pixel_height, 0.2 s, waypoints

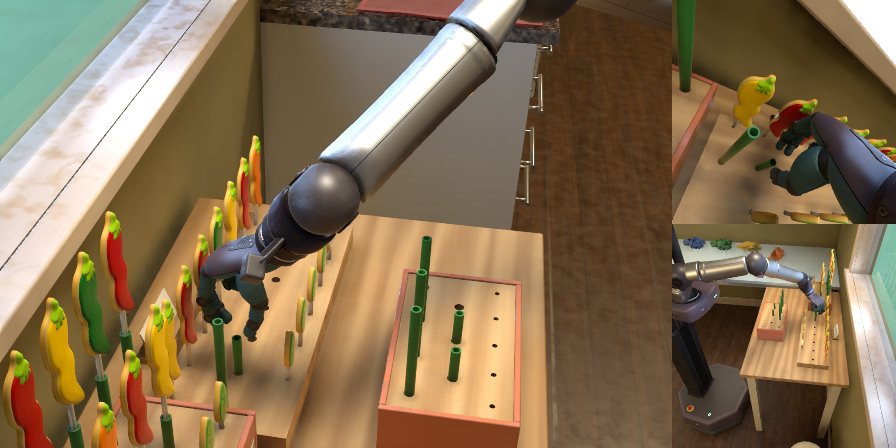R -112 749 895, 0 100 0, -88 0 47, 25, tips 15 27 124, 23 67 125, 6 66 125, -10 41 66, -21 39 59. Base. Camera 863, 1 56 83, 100 -2 0

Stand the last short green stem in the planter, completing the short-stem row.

R235341084501499500501t500500500i501500500m500500500r500500500l500500500 B500501500
